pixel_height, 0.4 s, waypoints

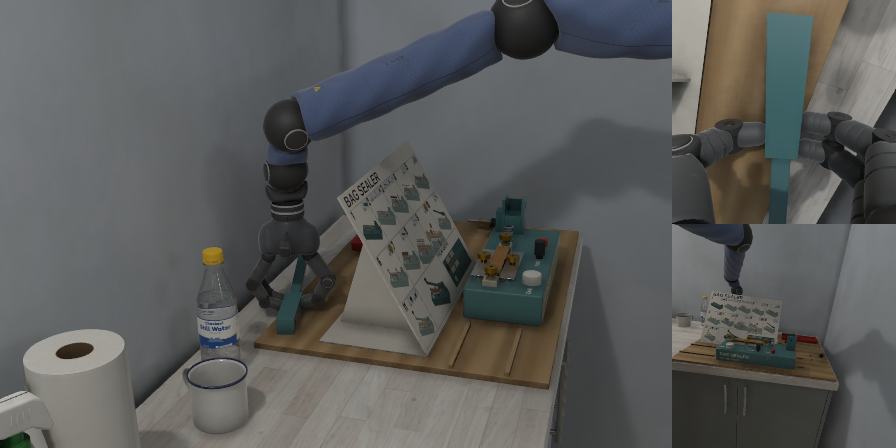R -98 634 1404, 0 100 0, -100 0 9, 26, tips 0 -26 158, 15 22 159, -15 22 160. Base. Camera 657, -1 32 95, 100 3 0

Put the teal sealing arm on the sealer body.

R291271092500500500485t500508497i500492497m500493497 B500500500
